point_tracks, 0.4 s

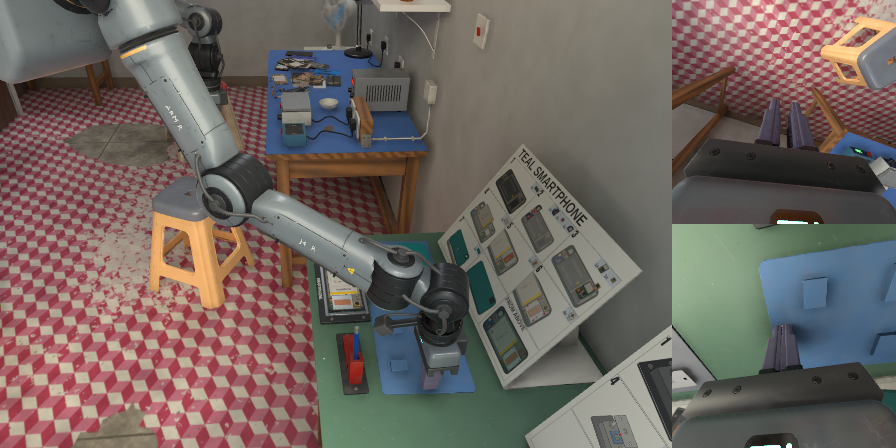R 163 271 843, 1 81 58, -10 -58 81, 0. L -342 -260 1360, -3 82 57, -31 -55 77, 15. Base. Camera 721, 3 -82 -58
0: (436.9, 331.9, 0.774)
1: (430.5, 384.1, 0.835)
2: (427.5, 374.4, 0.851)
10: (207.7, 88.1, 1.291)
11: (212.1, 127.5, 1.374)
12: (213.5, 132.6, 1.347)
base: (0.000, 0.000, 0.000)

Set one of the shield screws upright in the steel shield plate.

0: (440.3, 327.2, 0.768)
1: (433.8, 380.5, 0.829)
2: (430.4, 369.9, 0.847)
